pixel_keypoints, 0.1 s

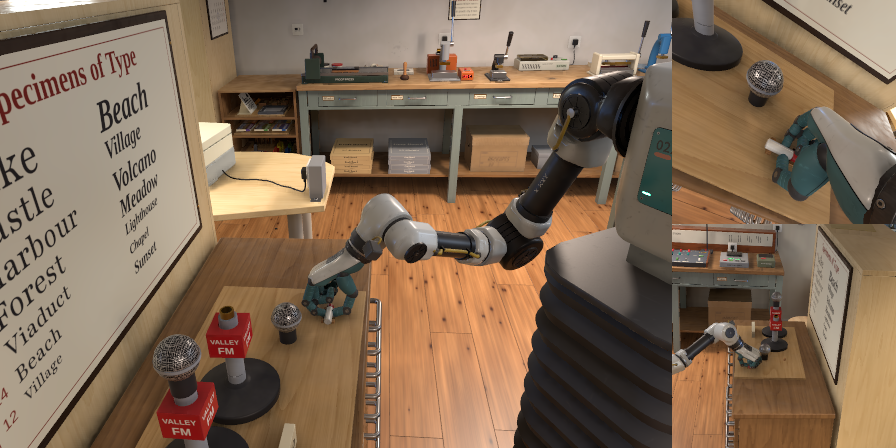R -14 178 960, 1 96 29, -99 -3 12, 2, tips 18 34 106, 19 57 108, 6 44 67, -9 40 59, -21 39 54. Base. Camera 597, -3 -89 -45

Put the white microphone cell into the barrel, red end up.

R491549500496638500487637500t501506497i500492496m500500498r500501498l500501499 B500500500
